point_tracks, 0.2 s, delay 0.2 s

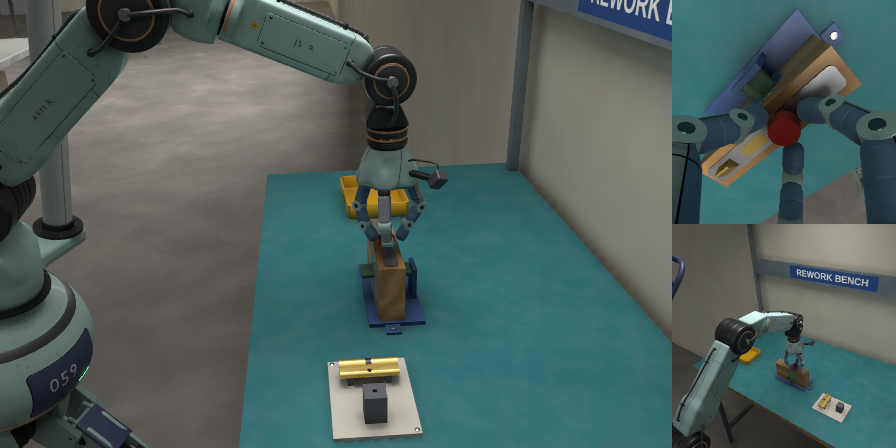R 81 18 1008, 4 90 43, -95 17 -28, 30, tips 0 -22 145, 23 7 145, -14 17 144. Base. Camera 577, -3 -90 -43
0: (386.3, 162.4, 0.956)
1: (401.1, 231.6, 1.015)
2: (371.8, 237.2, 1.001)
3: (0.000, -0.022, 0.145)
4: (0.023, 0.007, 0.145)
5: (-0.014, 0.017, 0.144)
base: (0.000, 0.000, 0.000)

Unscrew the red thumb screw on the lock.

0: (386.3, 162.3, 0.957)
1: (405.0, 230.8, 1.017)
2: (367.7, 237.9, 0.999)
3: (0.000, -0.029, 0.146)
4: (0.026, 0.015, 0.147)
5: (-0.026, 0.015, 0.147)
